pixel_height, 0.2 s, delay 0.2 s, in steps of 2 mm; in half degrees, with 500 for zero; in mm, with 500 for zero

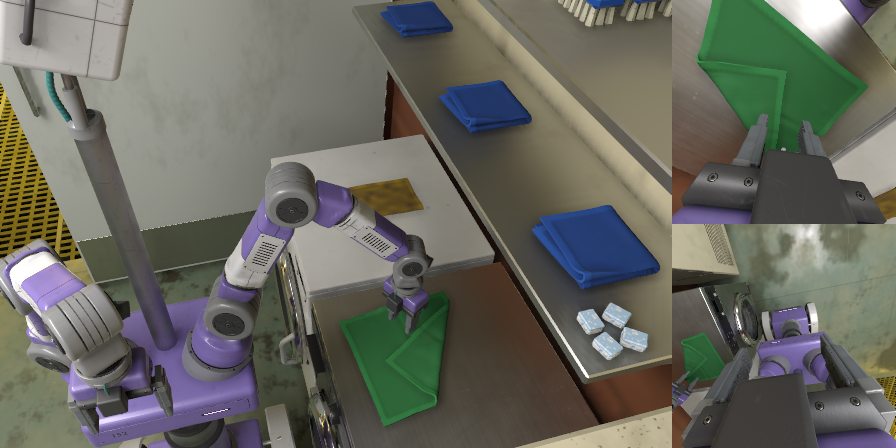R -301 789 410, 0 100 0, -97 0 -25, 94. L 151 1127 817, 0 100 0, -68 0 73, 42. Camera 2091, 0 70 71, 100 0 0

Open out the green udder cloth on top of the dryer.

R131412651 L407337451499494499500
